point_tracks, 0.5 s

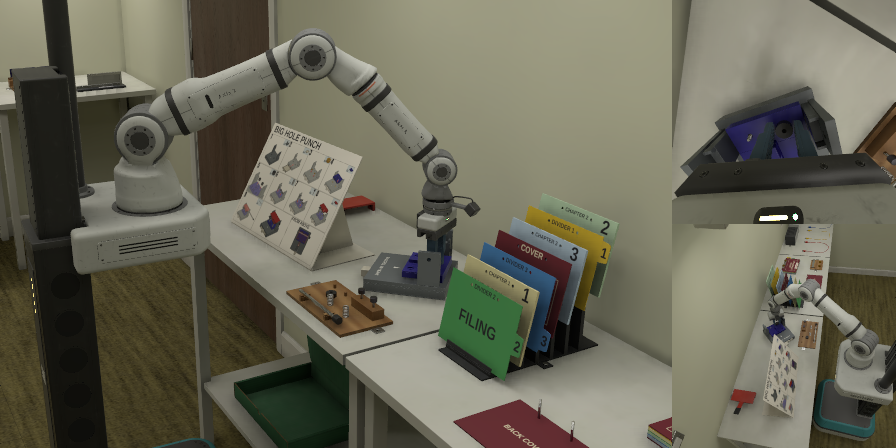R 228 85 2050, 0 94 34, -52 29 -80, 28. Base. Camera 850, 0 -94 -34
0: (436.8, 210.7, 2.009)
1: (439.2, 257.0, 2.069)
2: (430.1, 263.7, 2.031)
base: (0.000, 0.000, 0.000)

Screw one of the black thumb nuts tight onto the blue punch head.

0: (436.8, 210.7, 2.009)
1: (438.2, 257.7, 2.065)
2: (431.0, 263.0, 2.035)
